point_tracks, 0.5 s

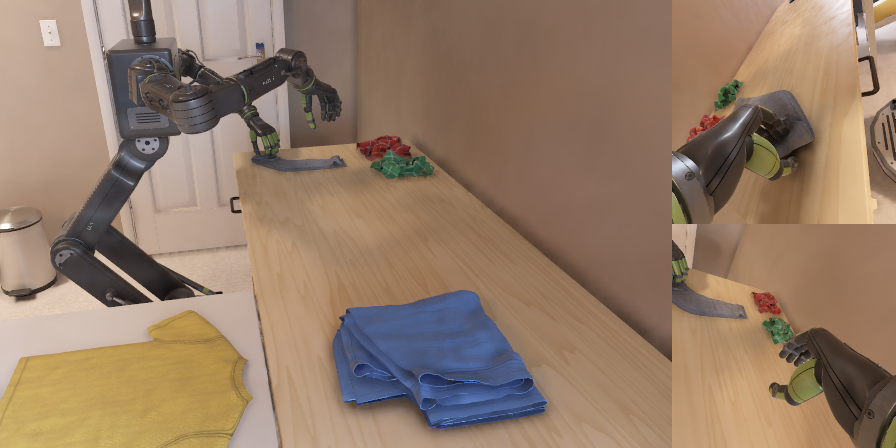R -46 -284 1587, 11 84 54, 53 -51 68, 43, tips 15 18 124, 21 76 125, 4 76 125, -12 76 122, -28 78 109. L -262 -248 2081, 10 94 32, -70 -16 69, 38, tips 15 -21 124, 21 -73 126, 5 -73 125, -12 -73 122, -28 -75 109. Base. Camera 1423, -2 -91 -41
0: (312.5, 77.0, 1.523)
1: (311.8, 123.9, 1.566)
2: (324.5, 115.1, 1.609)
3: (0.015, 0.018, 0.124)
4: (0.021, 0.076, 0.125)
5: (0.004, 0.076, 0.125)
6: (-0.012, 0.076, 0.122)
7: (-0.028, 0.078, 0.109)
10: (257.4, 120.9, 2.043)
11: (257.2, 153.5, 2.101)
12: (267.1, 154.8, 2.061)
13: (0.015, -0.021, 0.124)
14: (0.021, -0.073, 0.126)
15: (0.005, -0.073, 0.125)
16: (-0.012, -0.073, 0.122)
17: (-0.028, -0.075, 0.109)
base: (0.000, 0.000, 0.000)

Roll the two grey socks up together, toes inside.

0: (312.6, 77.0, 1.523)
1: (311.9, 123.9, 1.566)
2: (324.5, 115.1, 1.609)
10: (257.9, 121.3, 2.041)
11: (259.6, 154.4, 2.092)
12: (267.0, 154.9, 2.062)
13: (0.015, -0.026, 0.124)
14: (0.021, -0.063, 0.126)
15: (0.004, -0.064, 0.125)
16: (-0.012, -0.064, 0.122)
17: (-0.027, -0.067, 0.110)
